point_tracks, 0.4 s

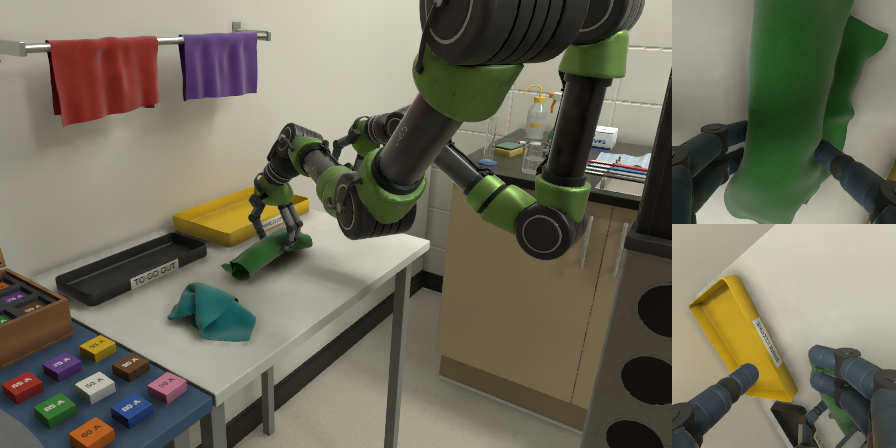R 8 -117 1319, -49 63 60, 43 78 -46, 39, tips 0 -29 146, 12 28 146, -12 28 147. L -135 35 1256, -1 93 36, -87 -18 46, 46, tips 0 31 145, 12 -32 146, -12 -32 146. Base. Camera 549, 2 -93 -37
0: (365.3, 135.6, 1.247)
1: (333.0, 163.5, 1.333)
2: (343.9, 182.2, 1.305)
3: (0.000, -0.029, 0.146)
4: (0.012, 0.028, 0.146)
5: (-0.012, 0.028, 0.147)
10: (272.2, 187.4, 1.213)
11: (262.2, 236.0, 1.271)
12: (286.4, 241.8, 1.241)
13: (0.000, 0.031, 0.145)
14: (0.012, -0.032, 0.146)
15: (-0.012, -0.032, 0.146)
base: (0.000, 0.000, 0.000)

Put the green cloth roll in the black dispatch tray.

0: (365.4, 135.7, 1.247)
1: (333.0, 163.5, 1.333)
2: (344.0, 182.2, 1.306)
3: (0.000, -0.028, 0.146)
5: (-0.012, 0.027, 0.147)
10: (272.4, 187.2, 1.213)
11: (265.0, 236.5, 1.268)
12: (283.7, 241.0, 1.245)
13: (0.000, 0.019, 0.142)
14: (0.012, -0.022, 0.145)
15: (-0.012, -0.021, 0.144)
base: (0.006, 0.009, 0.000)
